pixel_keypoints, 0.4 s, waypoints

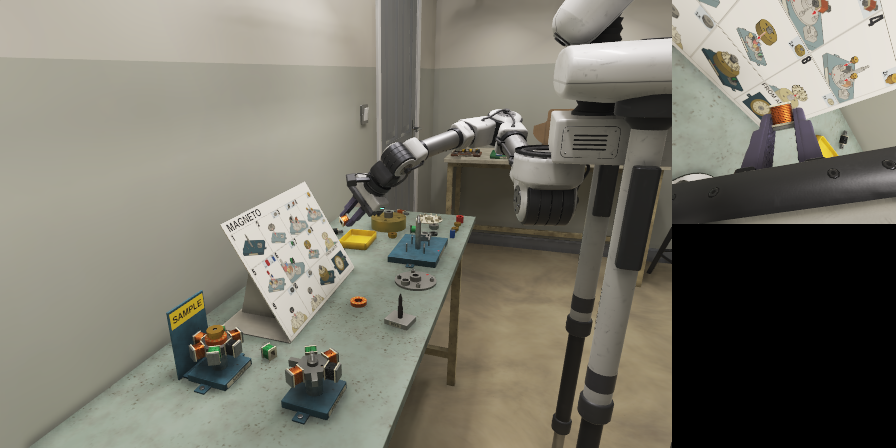R 32 -16 1190, -53 63 57, -51 -77 38, 21. Base. Camera 551, -4 -95 -31

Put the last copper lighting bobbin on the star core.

R530463428506518425499511412 B500500500
